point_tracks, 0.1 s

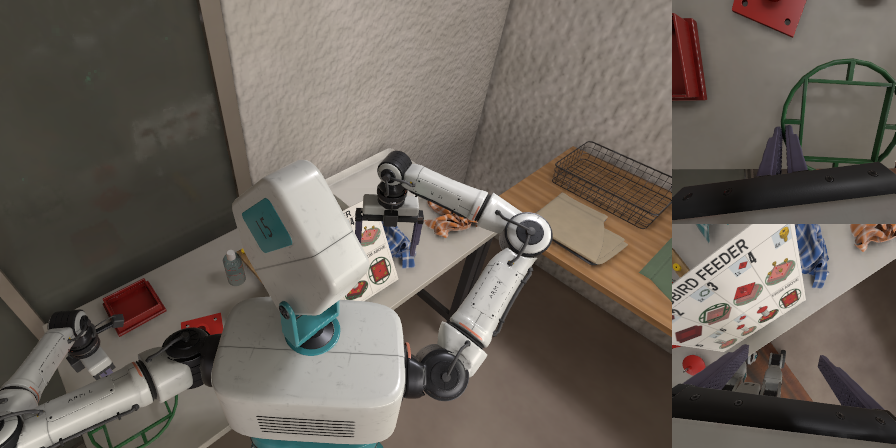R 129 65 1121, 0 72 69, 100 4 -4, 128. L -580 405 1116, 0 72 69, 73 47 -49, 8. Base. Camera 1120, 0 -72 -69
0: (388.4, 213.9, 1.038)
1: (356.1, 246.7, 1.124)
2: (413.1, 249.1, 1.118)
10: (92.8, 355.9, 1.033)
11: (113.7, 382.8, 1.109)
12: (108.5, 375.9, 1.123)
base: (0.000, 0.000, 0.000)

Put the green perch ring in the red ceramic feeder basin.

10: (90.3, 352.5, 1.022)
11: (110.8, 379.1, 1.100)
12: (107.1, 374.1, 1.110)
